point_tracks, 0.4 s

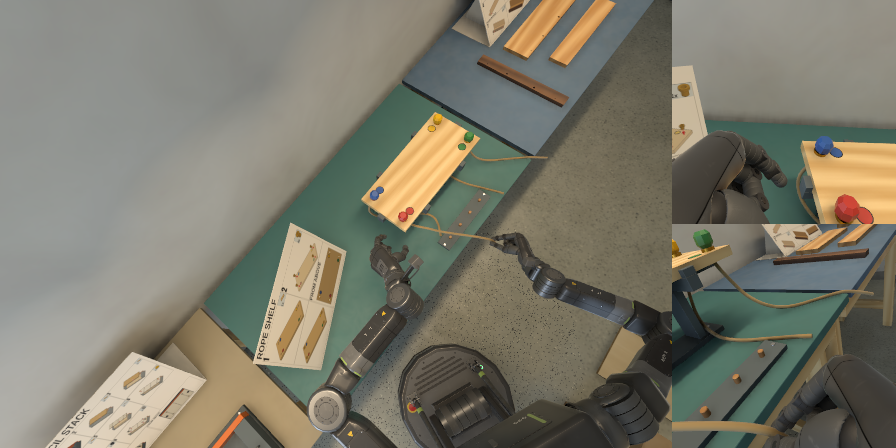R 545 60 1238, -61 -8 79, 42 -88 23, 0, tips 15 39 126, 16 55 127, 7 44 64, -10 42 57, -22 41 51. L 169 55 1054, 45 -38 81, 86 44 -27, 34, tips 14 -13 125, 15 -80 126, 6 -43 74, -10 -41 66, -22 -39 59. Base. Camera 2162, -13 -31 -94
0: (529.9, 245.1, 1.144)
1: (492.8, 243.2, 1.236)
2: (494.7, 238.0, 1.241)
3: (0.015, 0.039, 0.126)
4: (0.016, 0.055, 0.127)
5: (0.007, 0.044, 0.064)
6: (-0.010, 0.042, 0.057)
7: (-0.022, 0.041, 0.051)
10: (378.5, 261.2, 0.957)
11: (401.3, 246.1, 1.047)
12: (384.6, 237.7, 1.061)
13: (0.014, -0.013, 0.125)
14: (0.015, -0.080, 0.126)
15: (0.006, -0.043, 0.074)
16: (-0.010, -0.041, 0.066)
17: (-0.022, -0.039, 0.059)
base: (0.000, 0.000, 0.000)

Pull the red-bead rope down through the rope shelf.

0: (532.7, 245.4, 1.142)
1: (495.4, 243.5, 1.234)
2: (497.2, 238.3, 1.239)
3: (0.016, 0.051, 0.122)
4: (0.018, 0.043, 0.122)
7: (-0.021, 0.041, 0.051)
10: (378.5, 261.2, 0.957)
11: (401.4, 246.1, 1.047)
12: (384.6, 237.6, 1.061)
13: (0.015, -0.013, 0.125)
14: (0.015, -0.081, 0.126)
17: (-0.021, -0.039, 0.058)
